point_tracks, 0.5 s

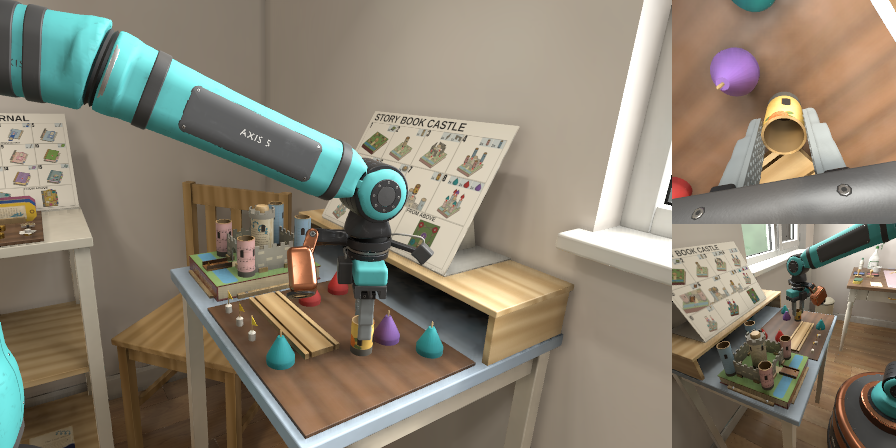R 43 163 722, -4 96 29, 6 29 -95, 35. Camera 415, 4 -96 -29
0: (366.5, 254.2, 0.687)
1: (360.0, 315.5, 0.748)
2: (363.9, 332.8, 0.696)

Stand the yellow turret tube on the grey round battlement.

0: (367.0, 207.1, 0.672)
1: (360.6, 274.0, 0.732)
2: (364.3, 287.8, 0.682)
